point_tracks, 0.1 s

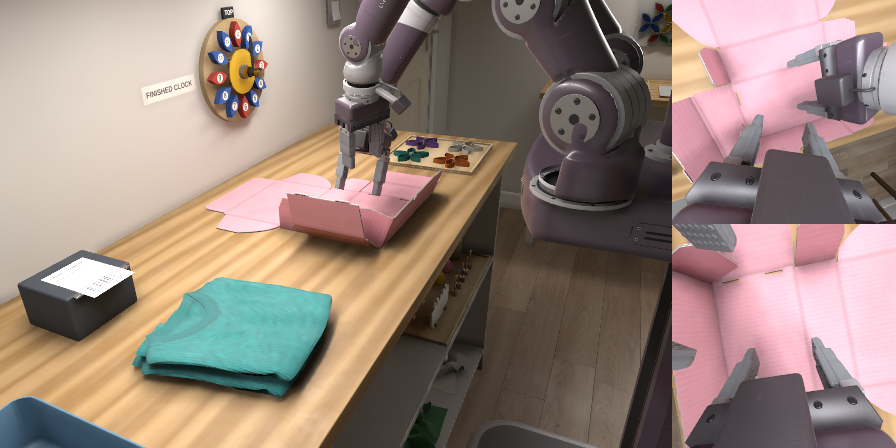R 48 -80 1168, -18 98 5, -88 -19 43, 76. L 51 -135 1063, 2 80 60, 79 -38 47, 57. Base. Camera 492, -3 -90 -43
0: (367.8, 130.5, 1.162)
1: (377.8, 189.5, 1.147)
2: (337.5, 182.4, 1.188)
10: (361.5, 96.4, 0.991)
11: (376.2, 147.9, 1.081)
12: (345.6, 160.5, 1.045)
base: (0.000, 0.000, 0.000)

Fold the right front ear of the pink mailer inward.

0: (385.9, 110.8, 1.155)
1: (396.4, 170.3, 1.150)
2: (357.2, 163.8, 1.189)
10: (360.6, 113.8, 1.009)
11: (380.7, 166.2, 1.088)
12: (342.5, 174.5, 1.068)
